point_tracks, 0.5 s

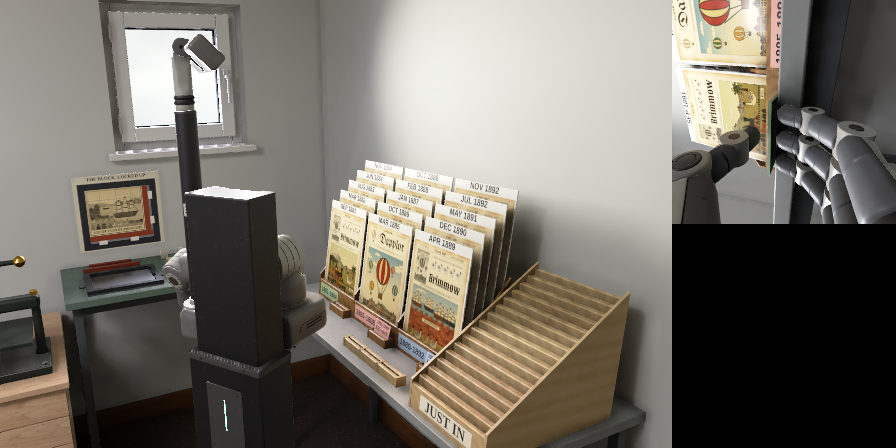R -135 367 2094, 87 -29 39, 18 94 30, 18, tips 0 -39 176, 30 2 172, 0 2 172, -30 2 172. Base. Camera 820, -3 -97 -23
0: (266.3, 338.3, 2.047)
1: (296.2, 321.1, 2.088)
2: (298.3, 330.5, 2.100)
3: (0.000, -0.039, 0.176)
4: (0.030, 0.002, 0.172)
5: (0.000, 0.002, 0.172)
6: (-0.030, 0.002, 0.172)
base: (0.000, 0.000, 0.000)

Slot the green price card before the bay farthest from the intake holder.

0: (266.3, 338.3, 2.047)
1: (296.6, 323.4, 2.091)
2: (297.8, 328.4, 2.097)
3: (0.000, 0.001, 0.163)
4: (0.030, -0.020, 0.157)
5: (0.000, -0.020, 0.157)
6: (-0.030, -0.020, 0.157)
